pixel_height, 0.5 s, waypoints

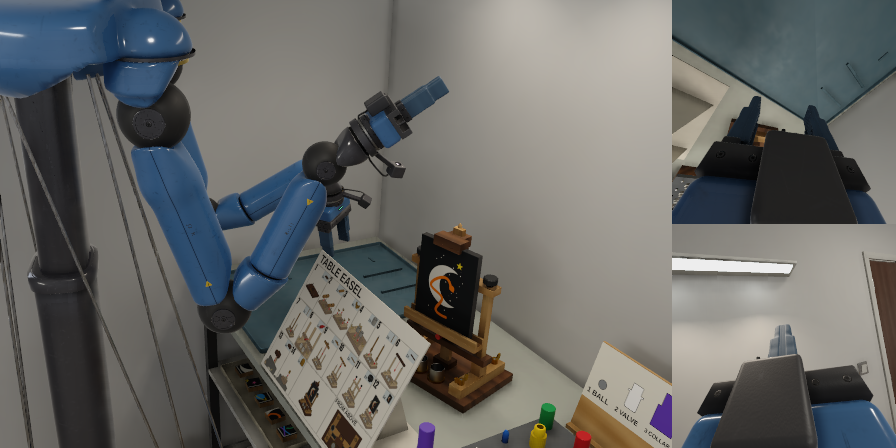R 173 243 1131, 81 -58 7, 8 0 -100, 0. L 24 732 1573, 13 98 15, 51 -20 83, 63. Base. Camera 943, 1 40 92, 100 -3 0

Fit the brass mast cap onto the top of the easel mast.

R437087700500500500501 L282255130510486536500 B500500500
